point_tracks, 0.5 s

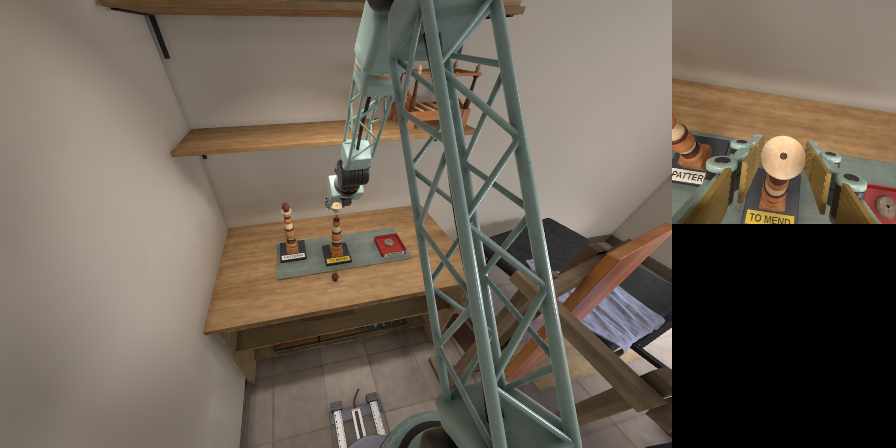R 4 -91 1036, -14 20 97, 98 -14 17, 52. Base. Camera 934, 0 -78 -63
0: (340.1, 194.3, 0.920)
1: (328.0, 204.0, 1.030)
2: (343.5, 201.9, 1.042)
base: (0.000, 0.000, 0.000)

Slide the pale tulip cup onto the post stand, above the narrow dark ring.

0: (340.0, 197.6, 0.930)
1: (329.1, 206.7, 1.041)
2: (342.4, 205.0, 1.051)
